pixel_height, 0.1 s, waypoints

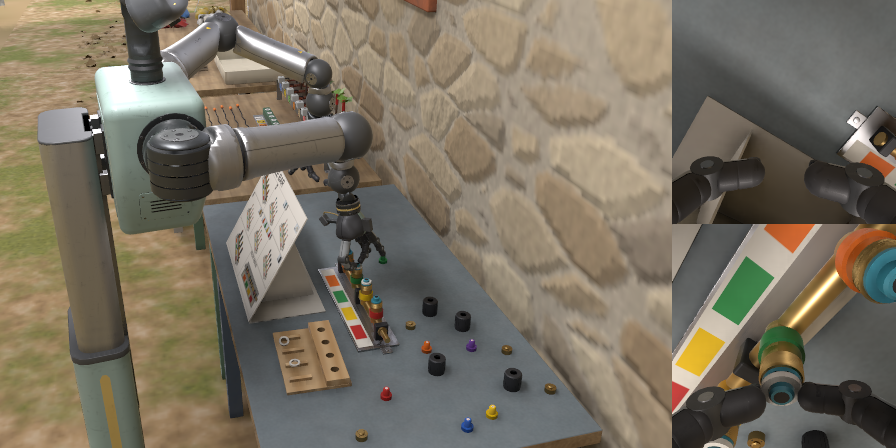R 52 916 1575, 15 98 -10, 54 0 84, 17, tips 0 -19 129, 23 91 139, 0 15 131, -23 87 141. L -42 807 1845, 0 100 0, 70 0 -71, 21, tips 0 21 129, 23 -102 130, 0 -18 131, -23 -102 130. Base. Camera 1006, 0 45 89, 100 0 0

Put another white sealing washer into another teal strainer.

R357264091500500500486t500502499i500501500m500496498r500500500 L321182200498500500501t500500500i500500500m500500500r500500500
